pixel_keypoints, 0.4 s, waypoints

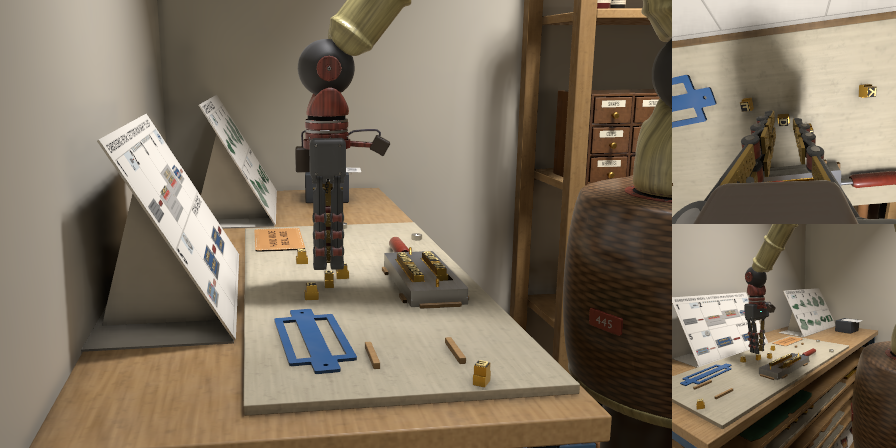R -12 44 1114, 1 97 22, -5 -22 97, 26. Base. Camera 1197, -1 -97 -22

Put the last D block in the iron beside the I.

R491444503493564510492555497 B500500500
